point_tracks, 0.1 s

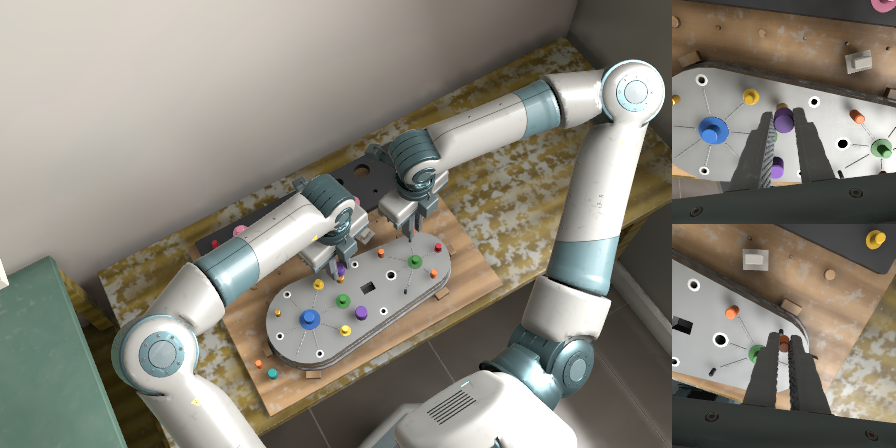R 146 8 1310, 8 44 89, 73 -64 25, 11. L 5 82 1285, 8 44 89, 72 -64 26, 21. Base. Camera 1292, -8 -44 -89
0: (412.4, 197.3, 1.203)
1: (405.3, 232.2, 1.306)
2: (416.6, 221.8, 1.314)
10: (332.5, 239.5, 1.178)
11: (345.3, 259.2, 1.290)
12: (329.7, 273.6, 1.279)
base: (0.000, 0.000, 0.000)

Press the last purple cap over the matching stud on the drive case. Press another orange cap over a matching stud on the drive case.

0: (411.7, 198.5, 1.202)
1: (406.5, 231.7, 1.306)
2: (413.9, 224.9, 1.312)
10: (332.3, 241.0, 1.176)
11: (341.2, 264.1, 1.286)
12: (333.4, 271.1, 1.281)
